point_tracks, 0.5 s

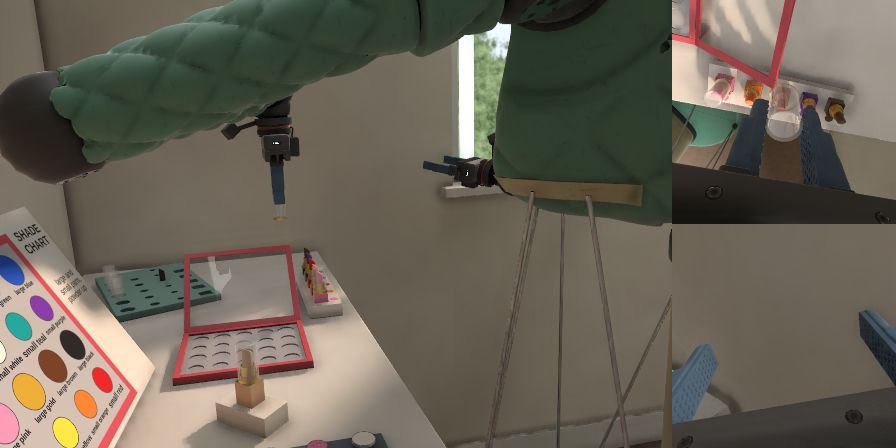R 270 -162 1443, -80 -25 54, 59 -21 78, 110. L -111 -53 1066, 5 98 20, -18 -19 97, 25. Base. Camera 1155, -5 -98 -20
0: (480.6, 170.4, 1.378)
1: (426.1, 164.6, 1.392)
2: (448.1, 158.7, 1.493)
10: (273.2, 133.6, 1.042)
11: (276.9, 194.3, 1.088)
12: (278.7, 197.6, 1.044)
base: (0.000, 0.000, 0.000)

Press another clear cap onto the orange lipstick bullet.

10: (308.3, 168.4, 1.029)
11: (311.2, 228.7, 1.071)
12: (313.8, 232.6, 1.035)
